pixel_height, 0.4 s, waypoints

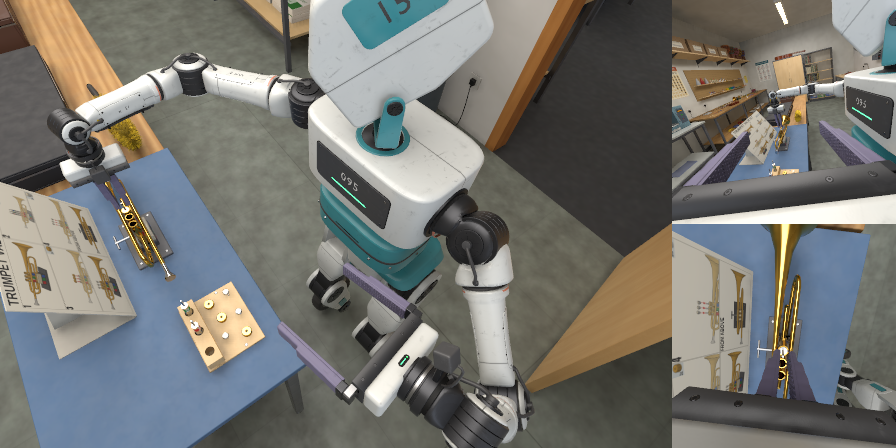R -537 835 615, 0 100 0, 84 1 55, 15. L -1 545 225, -73 13 67, 68 6 73, 128. Base. Camera 995, 4 83 56, 100 -4 0

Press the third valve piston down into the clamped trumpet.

R124200157500500500500 L319299450 B500500500
